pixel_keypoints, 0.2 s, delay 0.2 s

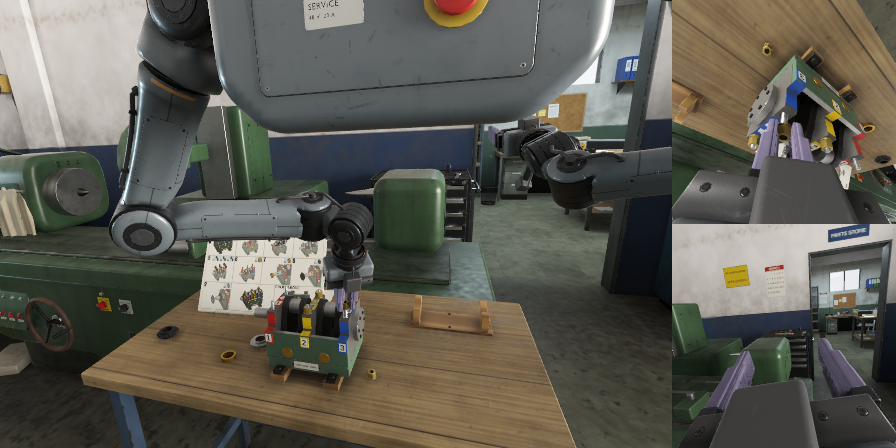R 414 -222 826, 10 -46 88, 98 -11 -17, 80. L 20 173 773, -4 81 58, -97 11 -21, 16. Base. Camera 1370, -5 -96 -28

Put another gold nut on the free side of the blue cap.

R693378500 L512561506504622508513620503 B500500500
